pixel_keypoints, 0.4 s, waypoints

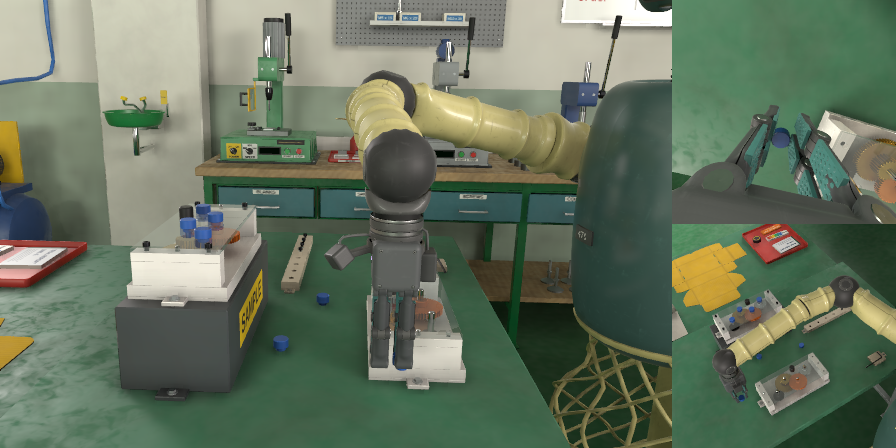R 70 156 746, -2 97 24, 4 -24 97, 23. Base. Camera 1271, 2 -97 -25

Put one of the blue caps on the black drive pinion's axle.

R579486596576618601574605585 B500500500
